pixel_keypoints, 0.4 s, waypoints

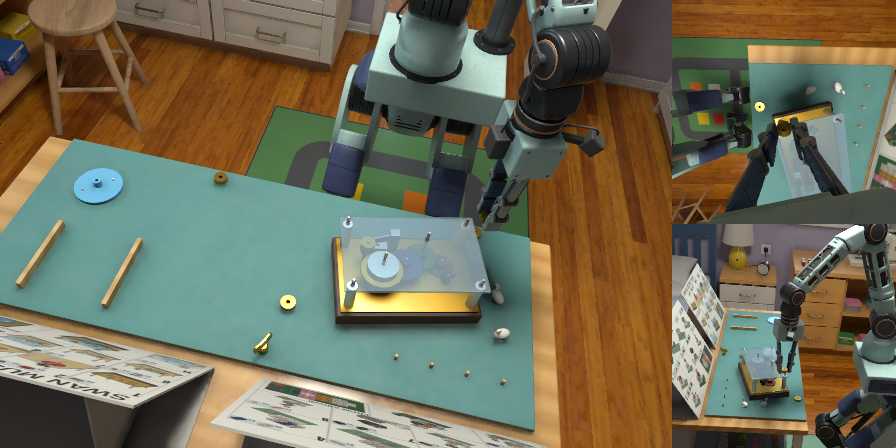R 243 -20 828, -9 62 78, 7 79 -61, 24. Base. Camera 772, 9 -61 -79

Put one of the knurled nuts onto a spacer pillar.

R671391502641467491650480512 B500500500
